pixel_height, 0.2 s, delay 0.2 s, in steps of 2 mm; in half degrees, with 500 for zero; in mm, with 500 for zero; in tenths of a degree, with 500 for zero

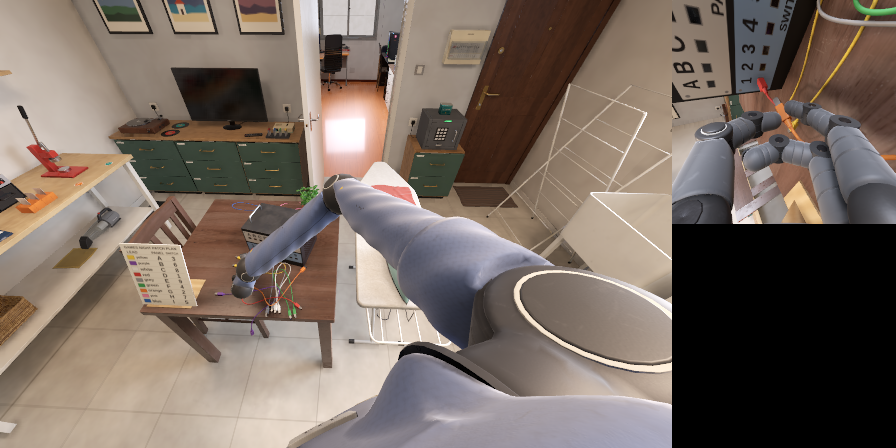R -418 907 671, -29 54 79, 12 84 -53, 0, tips 0 -15 168, 15 10 177, -15 -25 119. Base. Camera 1731, 0 69 72, 100 0 0

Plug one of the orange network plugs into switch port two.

R249262410510499532500t500506497i500487494m500500500 B500500500
